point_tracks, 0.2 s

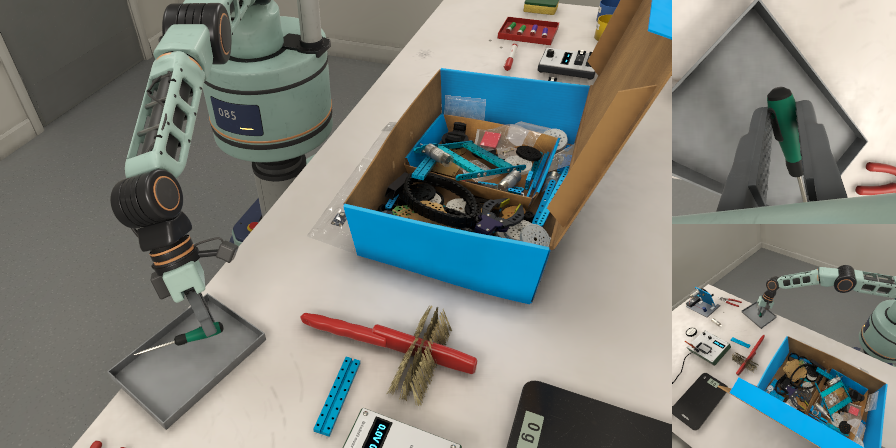R -189 170 914, 35 89 29, 24 21 -95, 17. Camera 760, -6 -75 -66
0: (179.3, 265.6, 0.880)
1: (211.9, 328.8, 0.932)
2: (212.9, 338.2, 0.896)

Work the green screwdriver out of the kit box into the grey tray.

0: (181.2, 269.2, 0.885)
1: (213.6, 332.9, 0.933)
2: (214.4, 340.2, 0.905)
